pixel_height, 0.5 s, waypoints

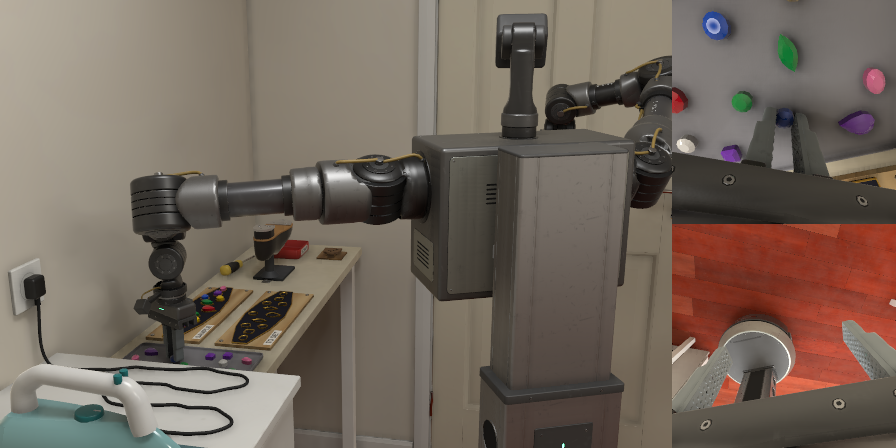R 551 456 1874, 0 100 0, 98 0 19, 110. L -353 655 1492, 0 100 0, -74 0 68, 17. Base. Camera 679, 0 24 97, 100 2 0

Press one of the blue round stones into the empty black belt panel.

R554213223 L181333058500516500483 B500500500
